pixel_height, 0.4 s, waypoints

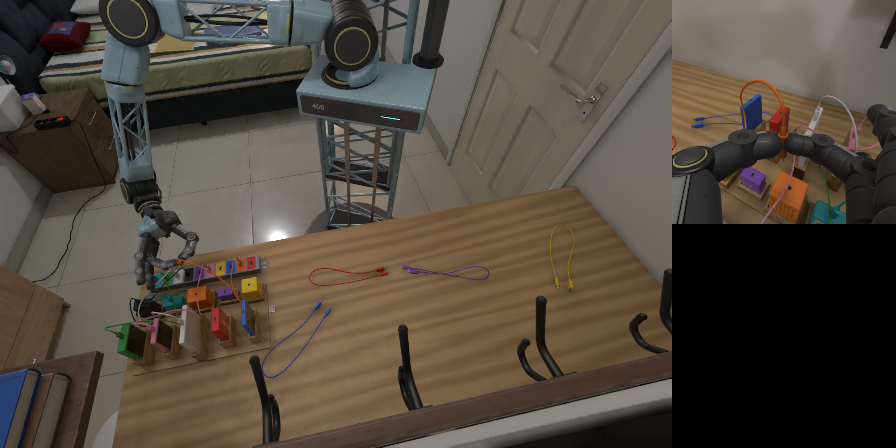R -475 778 438, 56 26 -79, -81 -2 -58, 1, tips 0 -14 157, 30 96 176, 0 10 160, -30 94 176. Camera 1016, -3 81 58, 100 4 0

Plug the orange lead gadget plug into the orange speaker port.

R184281172486545494499t500519487i500500500m500469476
